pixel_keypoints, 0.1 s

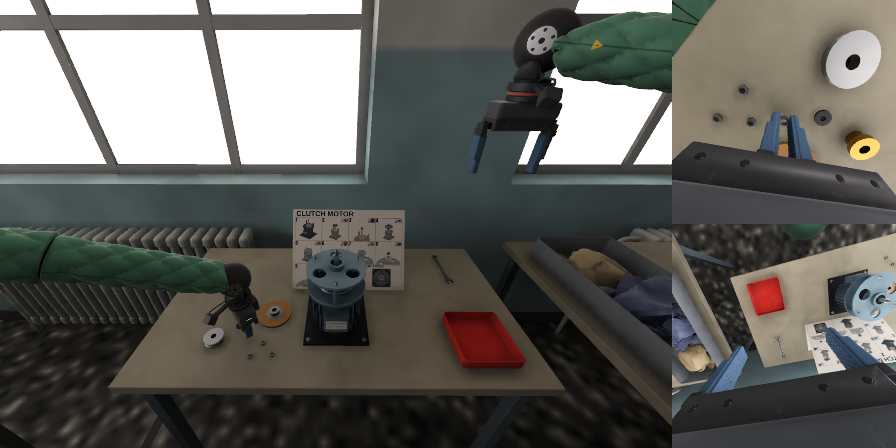R 344 -119 522, 0 86 51, -100 0 0, 110. L -269 326 771, 0 86 51, -62 -40 68, 12. Base. Head 0 30. Camera 704, 0 -86 -51

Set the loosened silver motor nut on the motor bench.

R686316498696413498633413498 L405623511410660506413667516 B500500500 E499500
